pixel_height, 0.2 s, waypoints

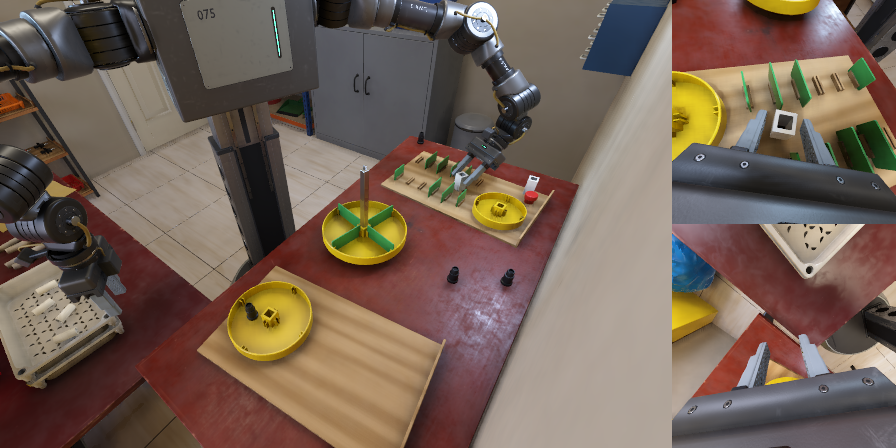R -455 528 381, 0 100 0, -29 0 96, 42. L 367 627 878, -66 70 -27, -38 0 92, 48. Base. Camera 679, -3 68 74, 100 5 0

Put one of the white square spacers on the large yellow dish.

R115298150 L461177050500500500500 B500500500
